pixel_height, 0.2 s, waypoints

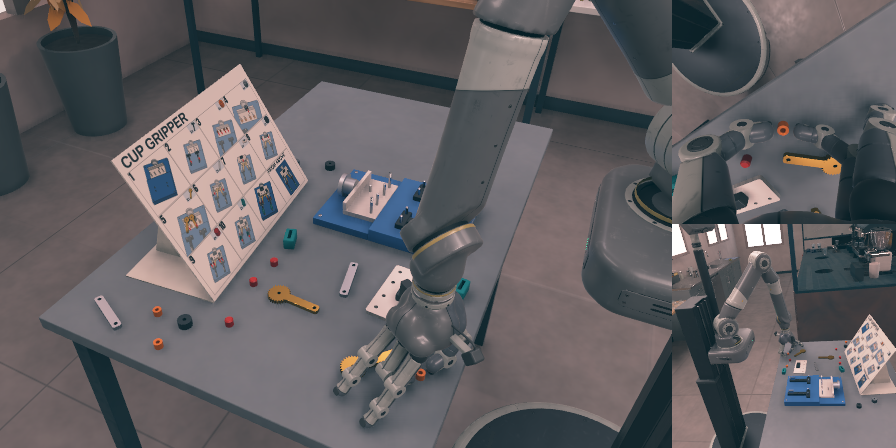R 135 743 570, 0 100 0, -87 0 -49, 24, tips 0 -25 157, 30 115 165, 0 22 160, -30 125 157. Base. Camera 750, 0 61 79, 100 0 0

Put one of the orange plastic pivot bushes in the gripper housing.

R419375006500500500498t500502500i500509492m500498500r500500500
